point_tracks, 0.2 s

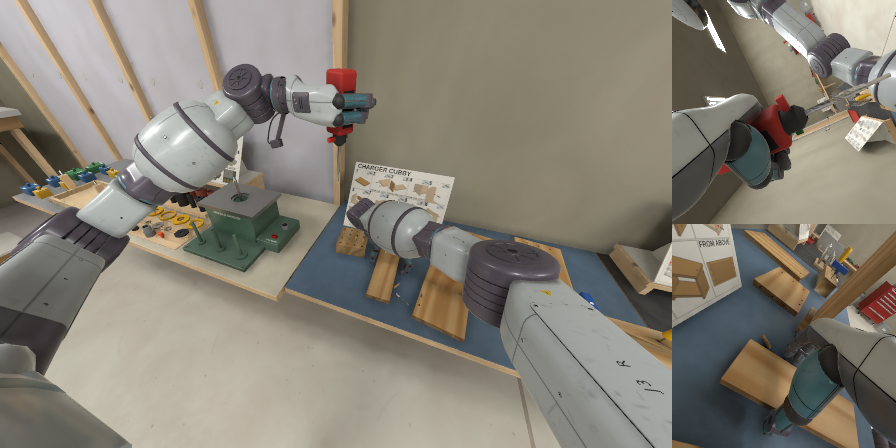R 202 155 867, -1 79 61, 94 22 -27, 103, tips 21 -4 153, 29 119 154, 6 119 154. L 74 -238 457, 92 -21 33, -39 -48 79, 0, tips 13 -55 141, 27 -38 131, 8 -43 97. Base. Head 22 38. Camera 1447, 0 -79 -62
0: (392.3, 239.8, 0.794)
1: (371.6, 258.8, 0.884)
2: (403.4, 267.4, 0.850)
3: (0.021, -0.004, 0.153)
4: (0.029, 0.119, 0.154)
5: (0.006, 0.119, 0.154)
10: (315.7, 108.8, 0.417)
11: (368.9, 106.2, 0.465)
12: (374.0, 106.8, 0.449)
13: (0.013, -0.055, 0.141)
14: (0.027, -0.038, 0.131)
15: (0.008, -0.043, 0.097)
base: (0.000, 0.000, 0.000)
head: (0.378, 0.666)

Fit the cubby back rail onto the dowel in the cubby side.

0: (392.3, 240.7, 0.796)
1: (371.4, 259.3, 0.886)
2: (403.1, 268.1, 0.853)
5: (0.006, 0.119, 0.155)
10: (315.8, 108.4, 0.417)
11: (369.0, 106.2, 0.465)
12: (374.1, 106.9, 0.449)
13: (0.018, -0.076, 0.132)
14: (0.027, -0.035, 0.128)
15: (0.009, -0.039, 0.093)
